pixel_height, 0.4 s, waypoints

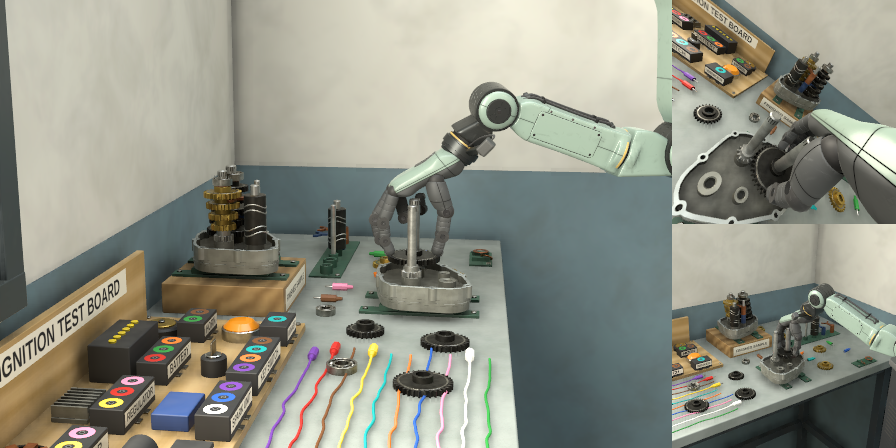R 130 362 1546, -1 100 -3, -99 0 14, 61, tips 19 19 149, 31 97 150, 9 101 150, -13 51 67. Base. Camera 457, 0 21 98, 100 0 0

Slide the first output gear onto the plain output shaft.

R413251084500498501485t505545486i498479497m499475494r500500500
